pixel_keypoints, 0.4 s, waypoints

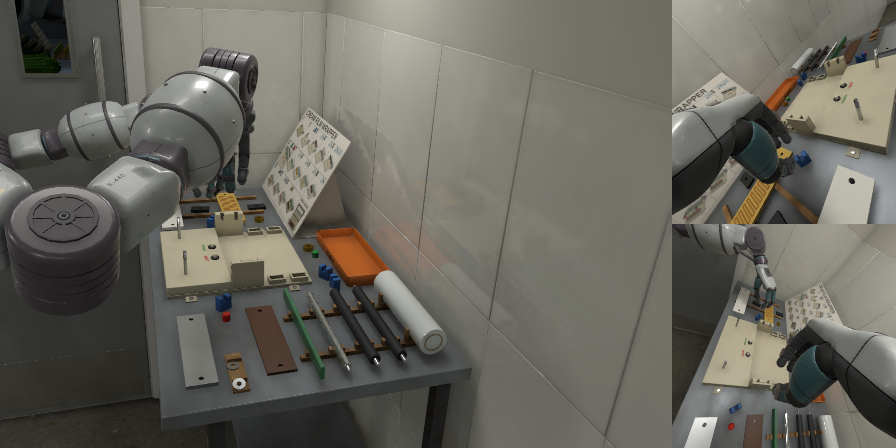R -204 -90 1198, -4 92 39, 5 -38 92, 30, tips 22 31 153, 33 81 154, 9 83 154. L -357 -90 1640, 14 94 31, -91 0 41, 26, tips 22 -34 152, 33 -80 154, 9 -81 153. Base. Camera 1476, 5 -92 -39

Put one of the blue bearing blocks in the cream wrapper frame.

R394411517397503516392488517t500501500i500502500m500501500 L360385500361450501377449499t499501501i500497500m500498501 B500500500
